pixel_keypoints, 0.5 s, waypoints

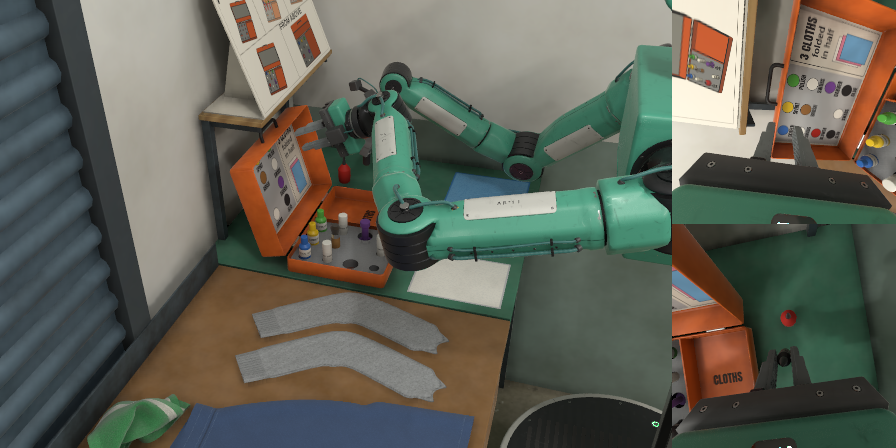R 78 -193 1878, -31 72 62, 31 -53 79, 19. L -67 -183 1573, -84 19 51, 42 82 39, 26. Base. Camera 999, -3 -83 -55

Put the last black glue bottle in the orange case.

R545330500527391502531383498 L529388433496437445480409447 B500500500
